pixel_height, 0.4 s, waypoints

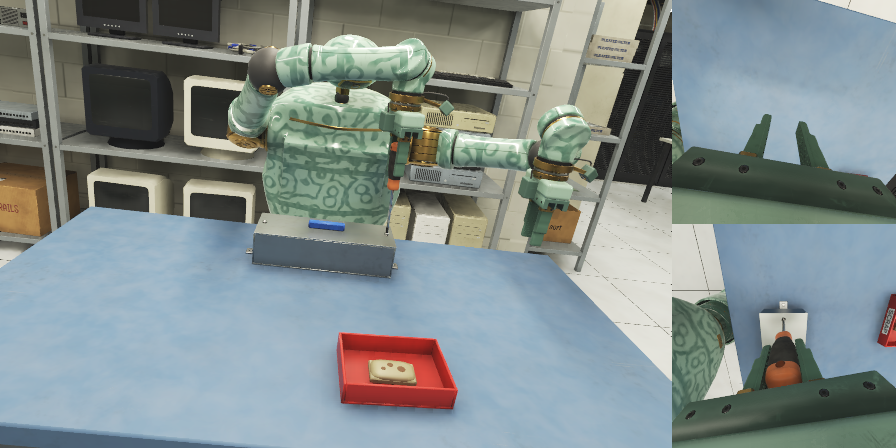R 153 234 955, 1 100 -1, 23 -1 -97, 31. L 429 313 855, 0 100 1, -1 1 -100, 36. Base. Camera 463, 4 36 93, 99 -12 0

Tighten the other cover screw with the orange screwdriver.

R394168227501603500469 L531234150 B500500500
